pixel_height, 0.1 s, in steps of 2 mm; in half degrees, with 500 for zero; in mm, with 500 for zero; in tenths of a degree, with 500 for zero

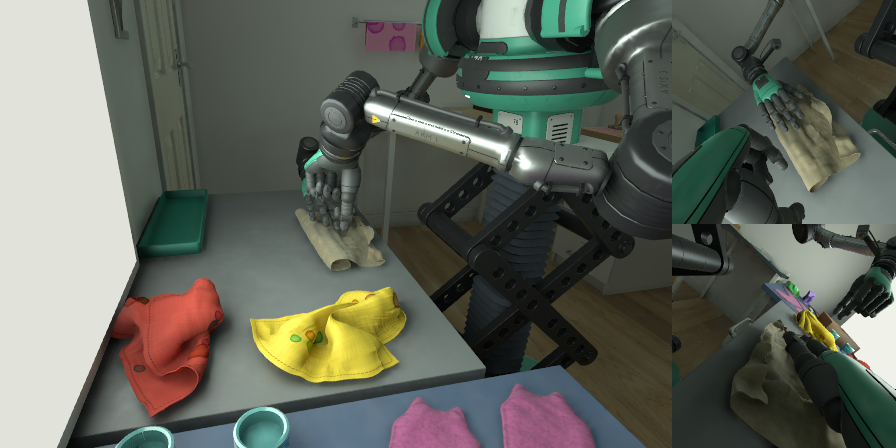R -7 379 847, 7 93 -37, 29 -37 -88, 28, tips 55 104 74, 27 144 97, 4 150 106, -17 145 97, -40 123 85. L 14 252 625, 1 100 1, 21 1 -98, 25, tips 15 -19 124, 15 -74 125, 6 -43 74, -10 -40 66, -21 -39 59. Base. Camera 1089, 1 39 92, 100 -2 0

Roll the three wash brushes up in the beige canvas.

R328232353500500500501t501500501i500500500m500503496r500500500l500500500 L340216419500500500501t500500500i500500500m500500500r500500500l499500499 B500500500
